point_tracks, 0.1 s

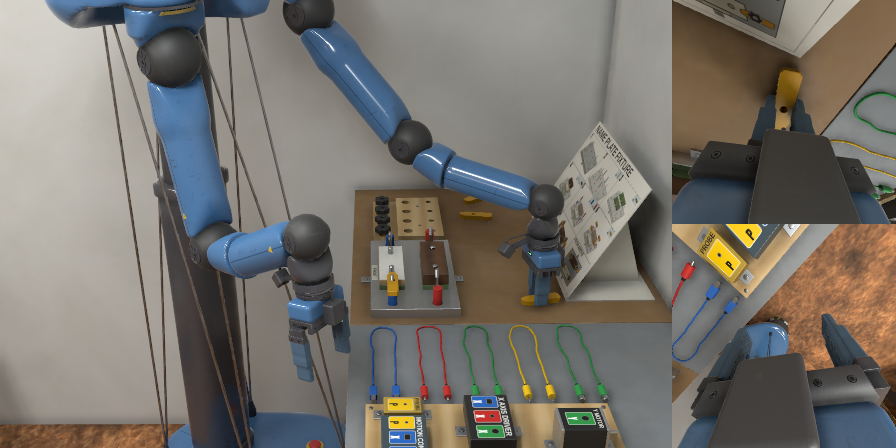R -20 229 1418, 12 93 33, -59 34 -73, 94. L 438 156 1807, 4 90 43, 17 42 -89, 23. Base. Camera 964, -3 -90 -44
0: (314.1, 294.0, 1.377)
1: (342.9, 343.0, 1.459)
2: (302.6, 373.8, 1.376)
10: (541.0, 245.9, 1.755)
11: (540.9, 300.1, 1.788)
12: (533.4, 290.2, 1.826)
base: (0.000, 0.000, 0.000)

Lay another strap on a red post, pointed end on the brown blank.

0: (314.0, 293.9, 1.377)
1: (342.8, 343.0, 1.459)
2: (302.5, 373.7, 1.376)
10: (537.3, 240.9, 1.735)
11: (535.0, 294.4, 1.774)
12: (531.5, 286.9, 1.802)
